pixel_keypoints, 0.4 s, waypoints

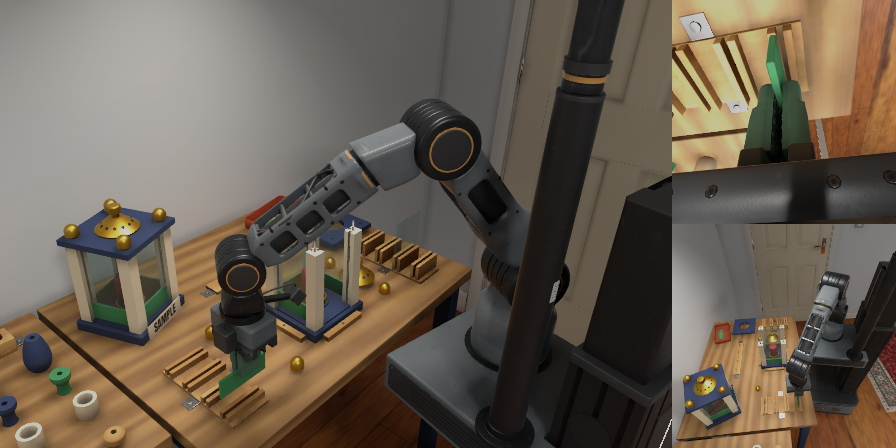R -145 225 931, -3 88 47, 76 32 -56, 4. Base. Camera 1516, 2 -88 -48

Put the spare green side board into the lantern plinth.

R431482506429578504438584507 B500500500
